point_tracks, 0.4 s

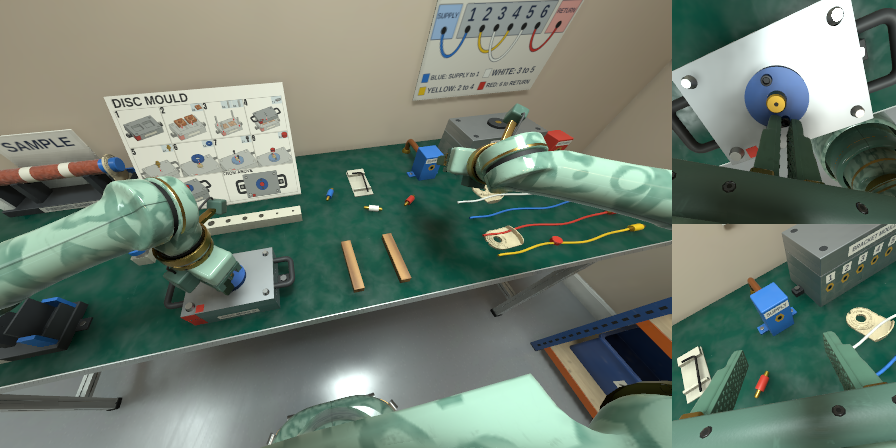R 289 -142 521, 15 -27 95, 98 16 -11, 77. L -213 117 424, 0 63 77, 92 31 -25, 9. Base. Head -12 51. Camera 488, 0 -63 -78
0: (484.0, 163.1, 0.407)
1: (437.7, 159.3, 0.526)
2: (481.3, 164.8, 0.516)
10: (190.6, 250.9, 0.331)
11: (228.4, 287.9, 0.420)
12: (216.5, 282.2, 0.428)
base: (0.000, 0.000, 0.000)
head: (-0.208, 0.889)

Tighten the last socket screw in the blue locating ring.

0: (484.0, 163.1, 0.407)
1: (437.7, 159.3, 0.526)
2: (481.3, 164.7, 0.515)
10: (190.0, 251.1, 0.331)
11: (230.2, 290.6, 0.417)
12: (213.6, 280.0, 0.431)
